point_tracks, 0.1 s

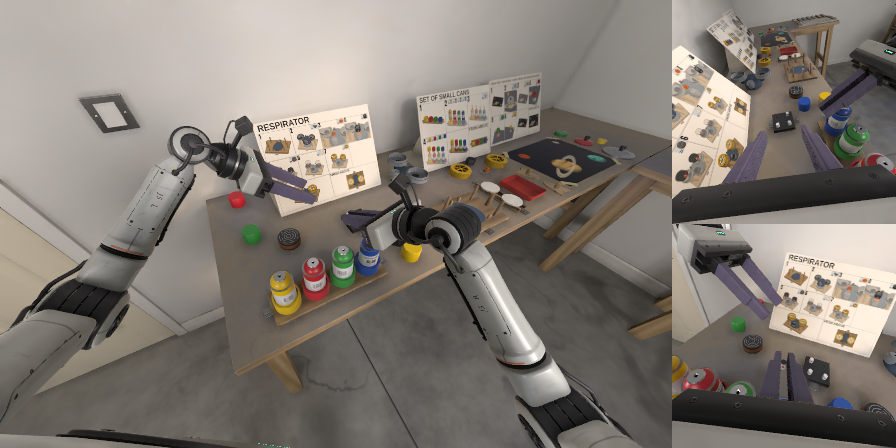R 35 -16 553, -54 -10 84, 77 -46 45, 11. L -78 -86 575, 72 21 66, 41 64 -65, 63. Base. Head 6 45. Camera 532, 0 -71 -70
0: (384.2, 220.5, 0.453)
1: (344.3, 219.2, 0.546)
2: (353.6, 213.6, 0.560)
10: (260.5, 173.1, 0.496)
11: (309.9, 198.9, 0.548)
12: (299.6, 181.2, 0.602)
base: (0.000, 0.000, 0.000)
head: (0.102, 0.782)

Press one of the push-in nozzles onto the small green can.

0: (383.6, 232.2, 0.413)
1: (340.6, 229.2, 0.505)
2: (346.8, 224.9, 0.515)
10: (260.5, 172.9, 0.496)
11: (309.9, 198.8, 0.548)
12: (299.5, 181.1, 0.602)
